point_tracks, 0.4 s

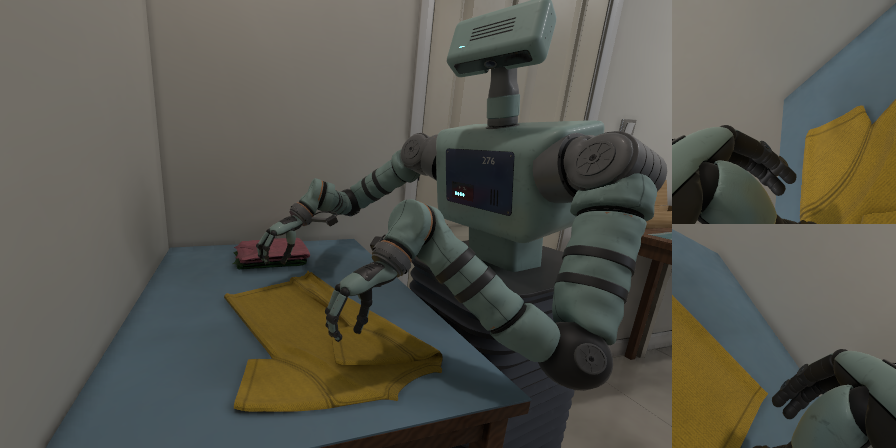R -149 86 815, -23 97 10, -78 -12 -62, 34, tips 13 16 104, 18 63 105, 3 63 105. L 17 164 521, -18 97 12, 78 7 63, 34, tips 13 -16 105, 18 -62 106, 3 -63 106. Base. Camera 371, 4 -97 -25
0: (284.6, 210.6, 0.803)
1: (283.8, 258.7, 0.831)
2: (264.1, 257.5, 0.798)
3: (0.013, 0.016, 0.104)
4: (0.018, 0.063, 0.105)
5: (0.003, 0.063, 0.105)
10: (360.8, 254.0, 0.506)
11: (358.5, 325.4, 0.538)
12: (332.5, 329.9, 0.504)
13: (0.013, -0.016, 0.105)
14: (0.018, -0.062, 0.106)
15: (0.003, -0.063, 0.106)
base: (0.000, 0.000, 0.000)

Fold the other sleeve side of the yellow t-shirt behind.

0: (259.2, 214.7, 0.766)
1: (264.5, 263.7, 0.801)
2: (242.9, 265.1, 0.769)
4: (0.018, 0.062, 0.105)
5: (0.003, 0.062, 0.105)
10: (308.1, 259.8, 0.477)
11: (314.5, 332.4, 0.515)
12: (283.4, 340.2, 0.482)
